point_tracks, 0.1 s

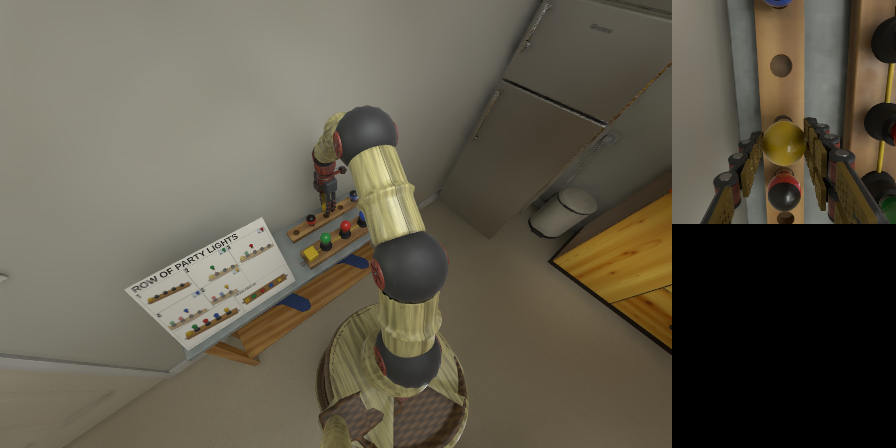R -41 -81 1054, 0 56 83, 60 66 -44, 42. Camera 923, 0 -56 -83
0: (324.8, 185.3, 0.954)
1: (321.5, 199.9, 1.068)
2: (329.9, 208.9, 1.040)

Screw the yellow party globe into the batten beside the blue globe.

0: (330.9, 178.0, 0.922)
1: (326.7, 194.3, 1.034)
2: (335.8, 202.4, 1.009)
